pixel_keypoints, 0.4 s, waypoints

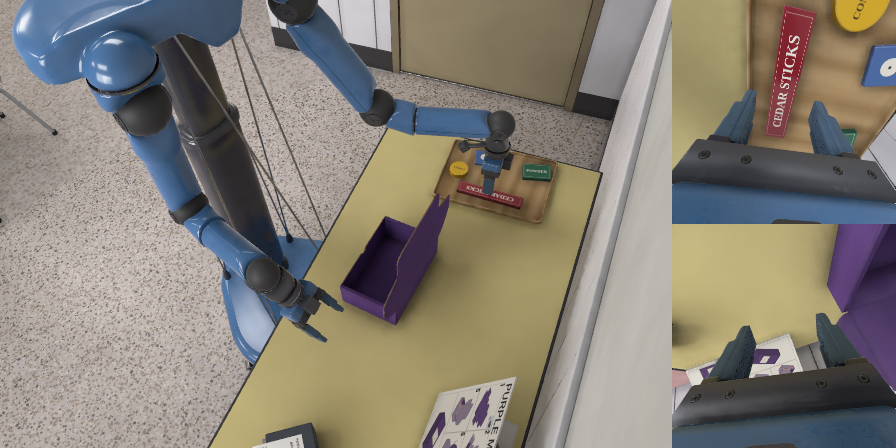R -17 236 1428, 64 56 52, 47 -82 31, 72. L 445 -123 1698, 11 58 81, 42 -76 49, 63. Base. Camera 2189, -11 -58 -81

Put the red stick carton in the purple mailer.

R458608500483670500501620500 L655413528655439525647466528 B500500500
